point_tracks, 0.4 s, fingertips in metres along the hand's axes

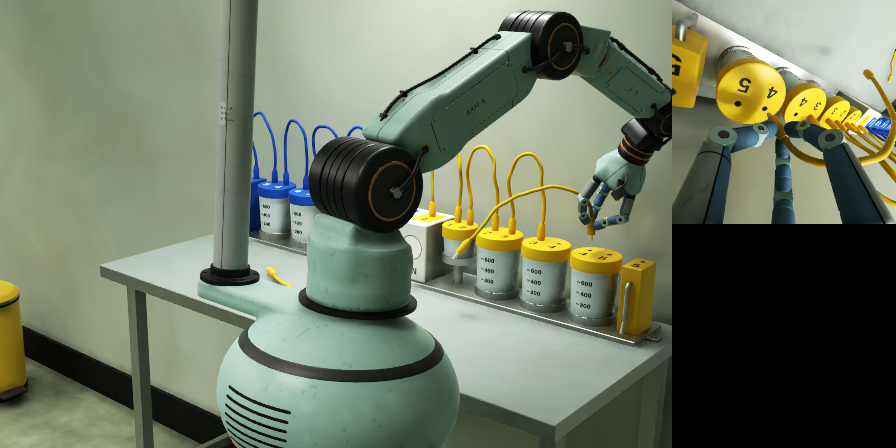R 486 -11 1790, -34 75 57, -62 -63 47, 8, tips 0 -17 144, 9 3 146, -8 3 145. Base. Camera 676, 0 -96 -27
0: (622.4, 167.8, 1.722)
1: (595.8, 221.9, 1.784)
2: (584.7, 212.5, 1.797)
3 thumb: (0.000, -0.017, 0.144)
4 index: (0.009, 0.003, 0.146)
5 middle: (-0.008, 0.003, 0.145)
base: (0.000, 0.000, 0.000)

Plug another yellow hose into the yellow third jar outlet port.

0: (623.3, 168.9, 1.723)
1: (598.3, 224.7, 1.781)
2: (583.3, 212.0, 1.799)
3 thumb: (0.000, 0.004, 0.133)
4 index: (-0.021, -0.012, 0.121)
5 middle: (0.020, -0.011, 0.121)
